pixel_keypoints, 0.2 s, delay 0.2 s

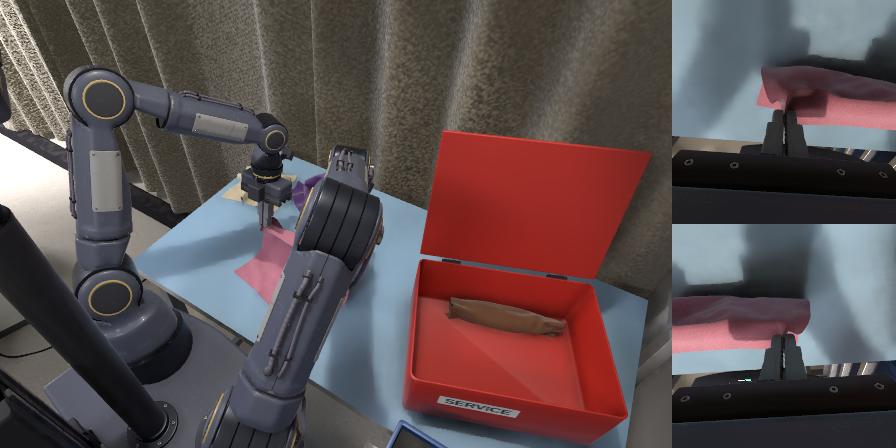R -3 68 944, -13 81 57, 84 39 -37, 2. L -168 -7 1017, -12 81 57, 84 39 -38, 2. Base. Camera 868, 0 -70 -72

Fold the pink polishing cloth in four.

R512476535501539530507543533 L439429534438495531434491528
